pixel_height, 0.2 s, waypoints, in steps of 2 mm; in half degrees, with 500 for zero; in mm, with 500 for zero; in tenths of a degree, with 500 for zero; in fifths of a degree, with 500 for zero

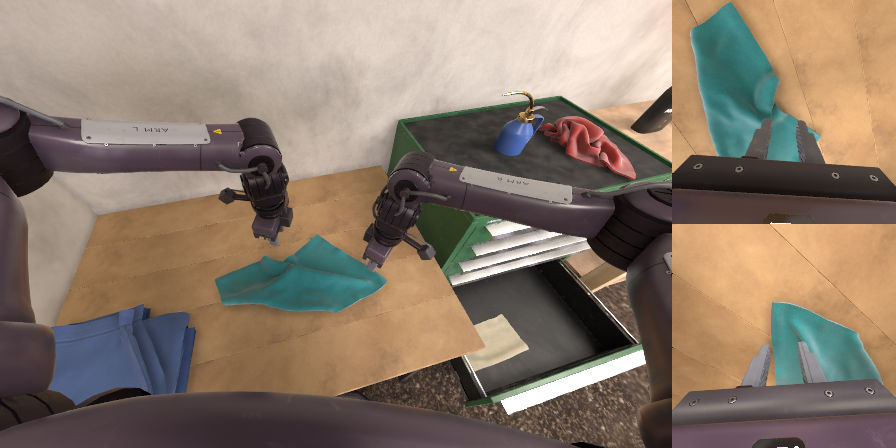R 101 575 334, -9 100 5, -54 0 -84, 35. L -150 535 385, -8 99 12, 18 -10 98, 30. Base. Head 6 52. Camera 1452, 0 79 62, 100 0 0

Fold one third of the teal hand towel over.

R371259439501498500500 L276234459 B500500489 E501500
